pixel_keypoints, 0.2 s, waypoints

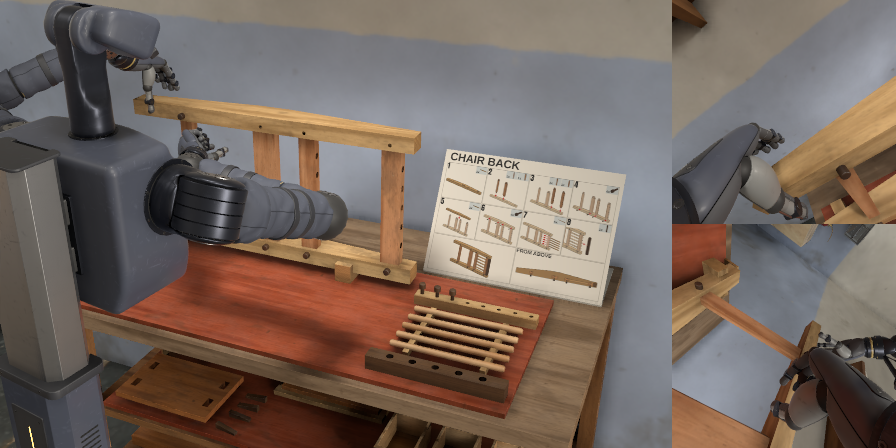R -274 -172 1937, 57 -26 78, -82 -26 51, 13, tips 15 27 124, 15 67 125, 6 44 74, -10 40 65, -21 39 58. L -418 -307 2039, 17 79 59, -39 61 -69, 91, tips 15 5 124, 20 -101 126, 4 -99 126, -13 -99 122, -27 -99 105. Base. Camera 1000, -1 -90 -43

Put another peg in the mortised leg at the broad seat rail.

R360408494406406493394398496t500500500i500500500m500500500r500500500l500500500 L329241491331328490356290493t500501500i500501499m500500500r500498499l500499500 B500500500
